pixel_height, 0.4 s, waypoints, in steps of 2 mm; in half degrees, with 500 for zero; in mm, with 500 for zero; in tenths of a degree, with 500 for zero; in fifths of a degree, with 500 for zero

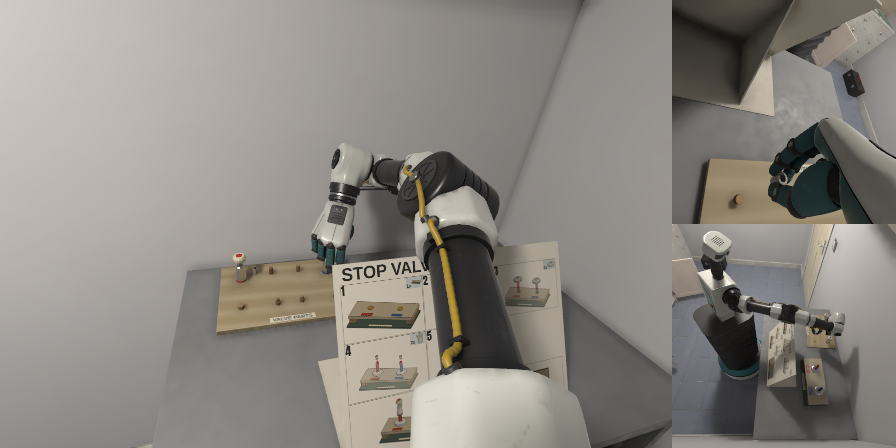R 32 422 577, -2 99 11, -25 10 -96, 4, tips 16 36 125, 24 55 126, 7 55 126, -10 40 65, -21 39 58. Base. Head -55 26. Camera 1405, 3 48 87, 100 -7 0

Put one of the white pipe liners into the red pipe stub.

R361264491502447496496t500503498i500499500m500497499r500500500l500500500 B500500500
